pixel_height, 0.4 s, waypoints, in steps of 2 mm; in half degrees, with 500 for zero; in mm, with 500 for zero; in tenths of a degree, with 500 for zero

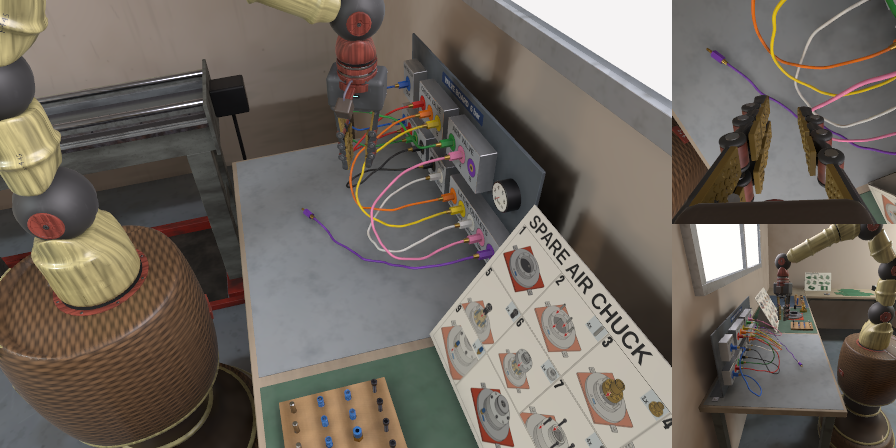R -4 514 765, -4 99 15, 97 7 -23, 27. Base. Camera 1506, -6 66 75, 100 9 0

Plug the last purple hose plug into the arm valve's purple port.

R323163469496449498500 B500500500
